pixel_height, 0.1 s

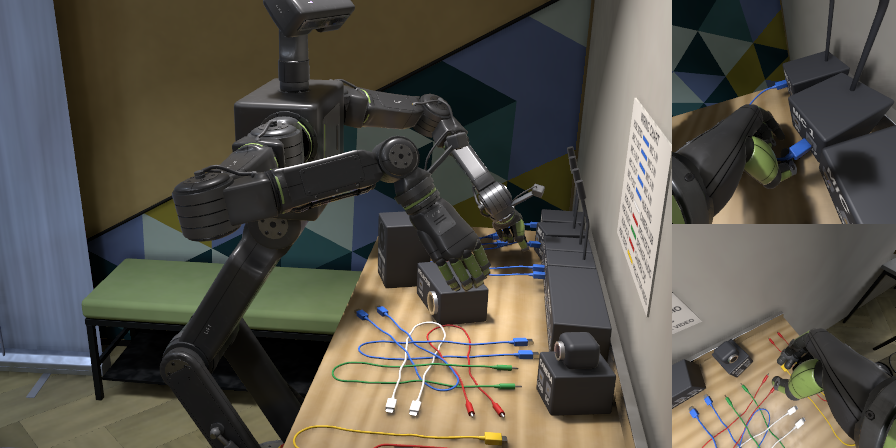R 218 504 1149, 38 84 39, 42 22 -88, 19, tips 15 30 125, 21 64 125, 4 64 125, -12 65 122, -27 67 109. L 492 768 1880, 42 91 -4, -13 2 -99, 7, tips 19 -31 104, 18 -62 108, 6 -44 74, -10 -40 66, -21 -39 59. Base. Camera 794, 0 35 94, 100 0 0

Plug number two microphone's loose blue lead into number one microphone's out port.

R472268290500500500501t500500500i500500500m500500500r500501500l500500500 L526246030499499500499t506499500i500500500m500500500r500500500l500500500 B500500500
